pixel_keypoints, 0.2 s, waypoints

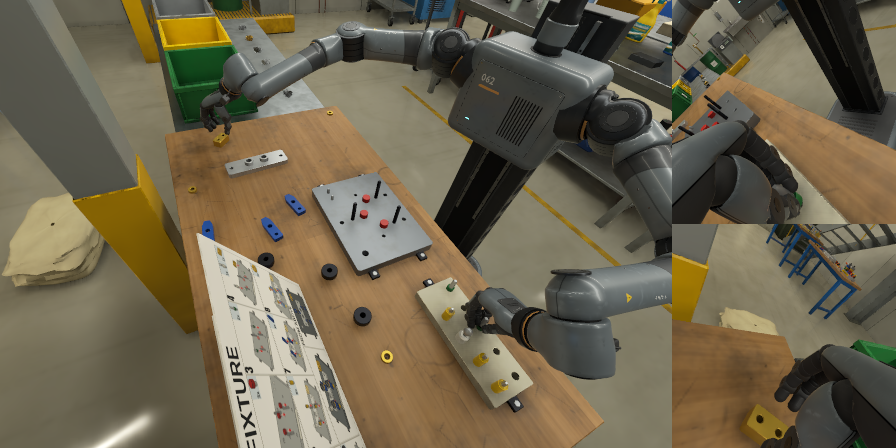R -377 -309 966, -7 64 76, -94 -29 15, 39, tips 17 19 124, 26 74 125, 6 75 124, -15 75 121. L 306 203 613, -8 64 76, 15 76 -63, 2, tips 17 -38 124, 24 -56 125, 6 -55 126, -13 -49 121. Base. Camera 626, 7 -64 -76

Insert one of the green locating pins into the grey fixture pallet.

R374302500392359499374352501t500500500i500501500m500500501r500500500 L684590467653639475649629469t501492498i500504498m500505498r500500500 B500500500
